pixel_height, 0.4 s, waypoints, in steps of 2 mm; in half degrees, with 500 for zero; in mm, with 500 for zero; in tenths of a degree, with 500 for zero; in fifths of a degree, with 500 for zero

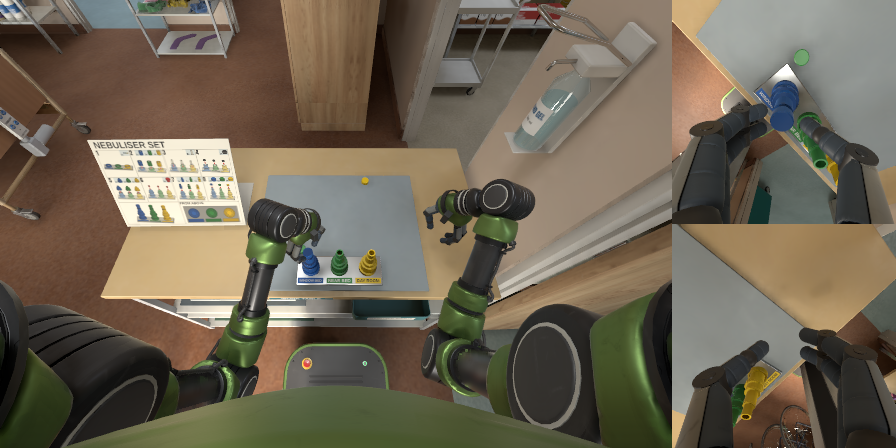R 288 660 355, 0 100 0, 70 1 -72, 33, tips 0 -25 146, 12 25 147, -12 25 147. L -80 677 308, -3 100 -4, 69 5 72, 36, tips 0 27 145, 12 -26 147, -12 -26 147. Base. Head 0 60. Camera 1652, 0 87 50, 100 0 0

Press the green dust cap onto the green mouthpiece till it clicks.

R438230496500500500499t500500500i500500500m500499500 L299235480501532499508t500504500i500496500m500496500 B500500500 E500500
